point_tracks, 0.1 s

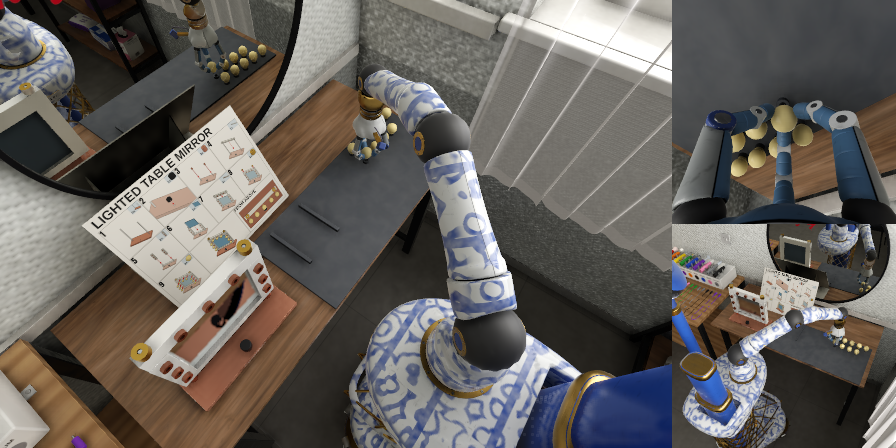R 92 -216 1110, 0 51 86, -97 -19 12, 25, tips 0 -20 146, 18 10 146, -17 10 146. Base. Camera 905, 0 -51 -86
0: (368.8, 120.1, 1.007)
1: (373.3, 151.5, 1.107)
2: (358.4, 148.9, 1.113)
3: (0.000, -0.020, 0.146)
4: (0.018, 0.010, 0.146)
5: (-0.017, 0.010, 0.146)
base: (0.000, 0.000, 0.000)

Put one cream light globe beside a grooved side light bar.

0: (364.8, 119.2, 0.969)
1: (369.4, 151.3, 1.069)
2: (358.9, 150.4, 1.073)
3: (0.000, -0.012, 0.142)
4: (0.005, 0.004, 0.139)
5: (-0.005, 0.003, 0.140)
